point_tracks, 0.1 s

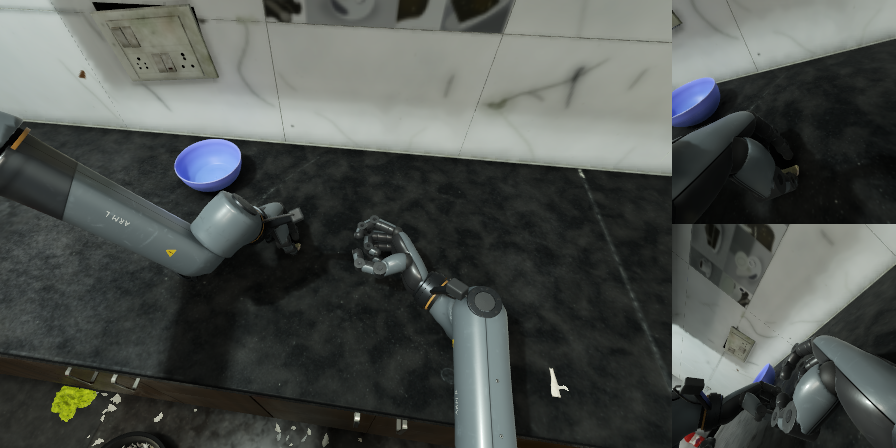R 30 36 589, -99 -11 9, 14 -79 60, 7, tips 17 30 108, 25 63 109, 6 44 75, -13 40 67. L -91 37 684, 34 61 71, 19 70 -69, 8, tips 17 -30 124, 25 -64 125, 6 -44 75, -13 -40 67. Camera 584, -1 -60 -80
0: (421.3, 251.5, 0.579)
1: (351.1, 250.1, 0.581)
2: (352.8, 237.2, 0.597)
3: (0.017, 0.030, 0.108)
4: (0.025, 0.063, 0.109)
5: (0.006, 0.044, 0.075)
6: (-0.013, 0.040, 0.067)
10: (261.1, 202.5, 0.599)
11: (291.1, 246.4, 0.674)
12: (289.8, 236.4, 0.694)
13: (0.017, -0.030, 0.124)
14: (0.025, -0.064, 0.125)
15: (0.006, -0.044, 0.075)
16: (-0.013, -0.040, 0.067)

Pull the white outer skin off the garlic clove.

0: (421.4, 251.5, 0.578)
1: (351.1, 250.2, 0.581)
2: (352.8, 237.3, 0.597)
4: (0.025, 0.062, 0.109)
10: (261.0, 202.5, 0.599)
11: (290.9, 245.1, 0.677)
12: (289.9, 237.5, 0.691)
13: (0.017, -0.035, 0.124)
14: (0.025, -0.060, 0.125)
15: (0.006, -0.044, 0.076)
